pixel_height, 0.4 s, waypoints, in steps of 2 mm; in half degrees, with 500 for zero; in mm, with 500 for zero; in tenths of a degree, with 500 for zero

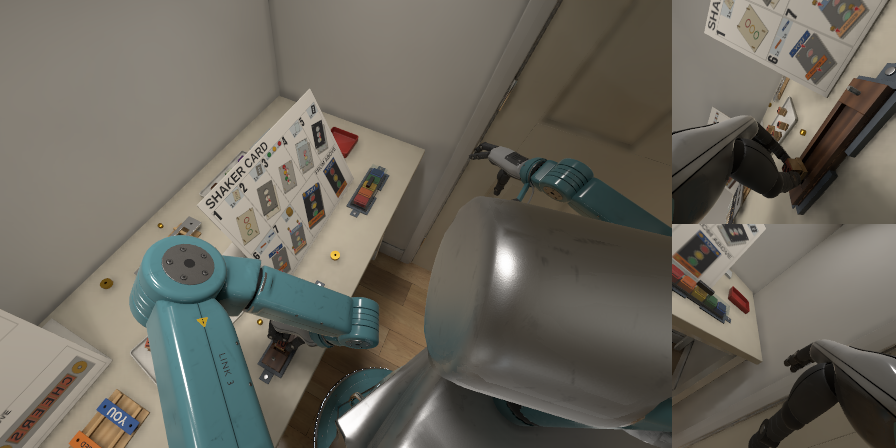R 432 597 560, 5 92 38, -46 -32 83, 96, tips 15 -12 123, 21 106 124, 4 106 125. L -84 677 138, -29 92 -28, 89 15 -43, 6, tips 16 -31 124, 16 -61 125, 7 -45 63. Base. Camera 1528, 4 84 54, 100 -4 0

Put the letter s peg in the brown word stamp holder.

R485172465t500500500i500500500m500500500 L282342423497500494494t502488496i501511497m500500500 B500500500
